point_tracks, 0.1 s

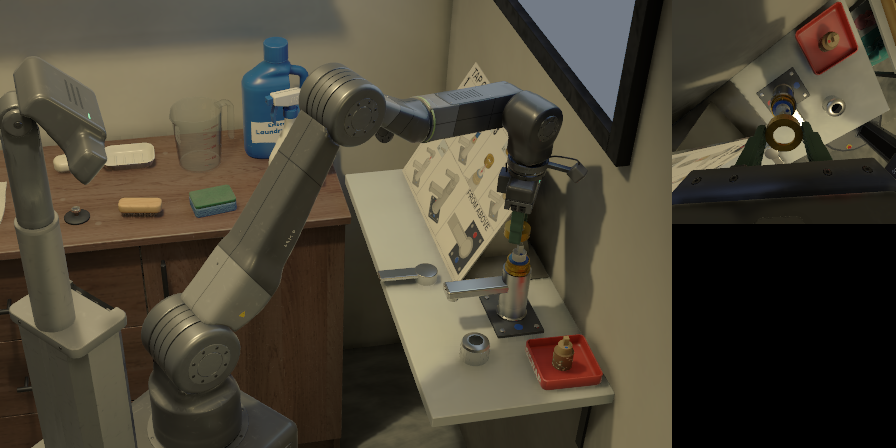R 325 8 1897, -2 81 59, -32 56 -77, 45. Base. Camera 2183, 1 -81 -59
0: (525.3, 171.1, 1.826)
1: (520.6, 217.3, 1.922)
2: (513.7, 237.7, 1.872)
base: (0.000, 0.000, 0.000)

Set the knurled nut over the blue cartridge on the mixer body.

0: (529.2, 178.9, 1.832)
1: (522.4, 225.6, 1.925)
2: (520.1, 243.7, 1.882)
